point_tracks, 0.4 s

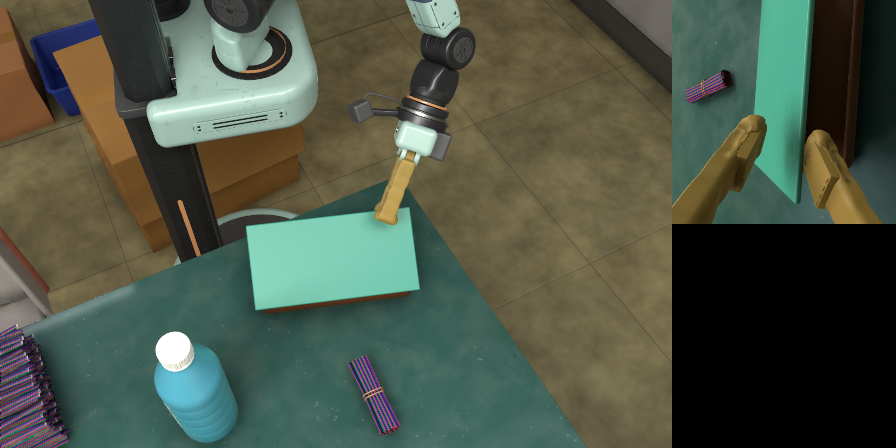R 70 -20 859, -32 91 25, 6 -25 97, 26. Camera 803, 0 -55 -84
0: (417.9, 123.3, 0.829)
1: (387.2, 211.8, 0.837)
2: (386.7, 204.2, 0.881)

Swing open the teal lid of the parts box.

0: (417.3, 142.9, 0.730)
1: (398.9, 240.1, 0.773)
2: (394.5, 220.1, 0.812)
